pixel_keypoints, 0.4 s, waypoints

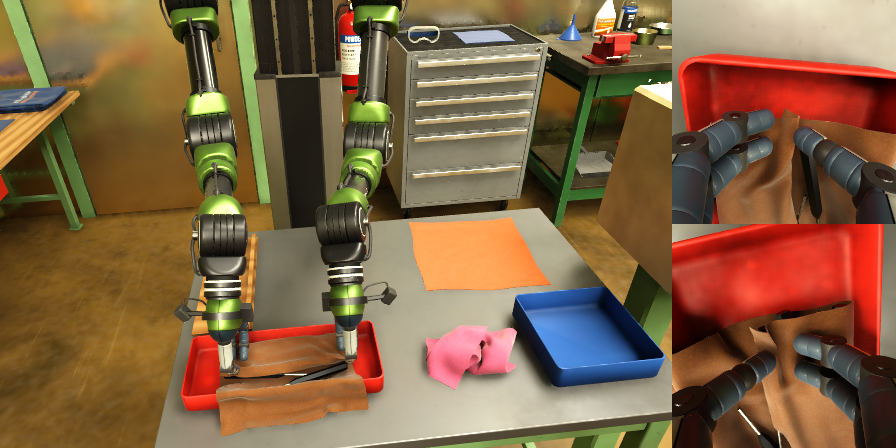R -179 244 885, 4 83 56, 1 -56 83, 13, tips 0 -15 144, 12 16 146, -12 15 145. L 23 228 899, 4 85 53, 8 52 -85, 14, tips 0 16 144, 12 -16 146, -12 -15 146. Base. Camera 1560, -4 -84 -54

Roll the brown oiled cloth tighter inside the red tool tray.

R388628505398710505400697494t500517492i500486495m500487495 L510611498512692505512680492t500479491i500518493m500517493 B500500500
